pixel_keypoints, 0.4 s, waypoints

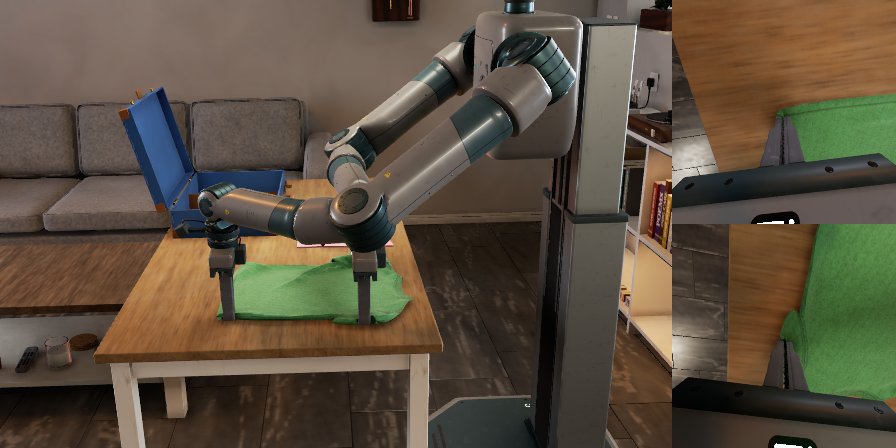R 60 197 1568, 2 92 40, -2 -40 92, 3. L -232 194 1607, 2 93 38, -3 -38 93, 3. Base. Camera 701, -2 -95 -32

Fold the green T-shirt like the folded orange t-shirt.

R527564502527644501527633504 L390559502395628504393637500 B500500500
